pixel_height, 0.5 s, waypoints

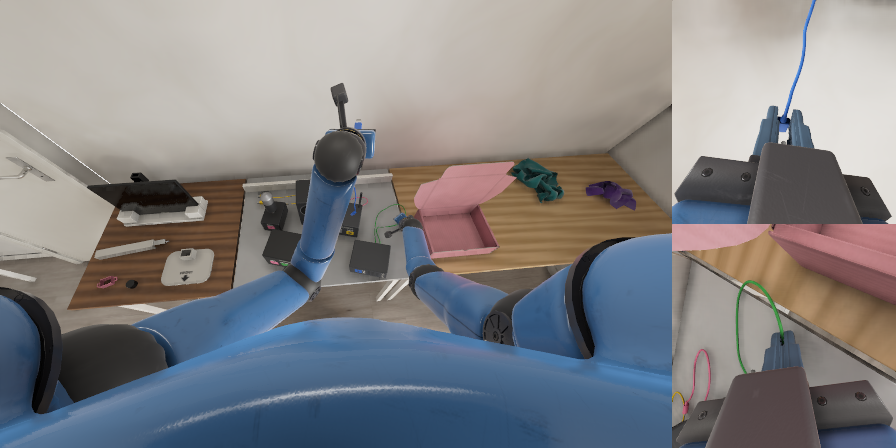R 311 935 540, 9 80 59, 64 40 -65, 3. L 50 363 445, 20 51 84, -98 12 17, 16. Base. Camera 973, 0 87 49, 100 0 0

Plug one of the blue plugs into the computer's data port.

R400221038500500500497 L356135611500500500484 B500500500
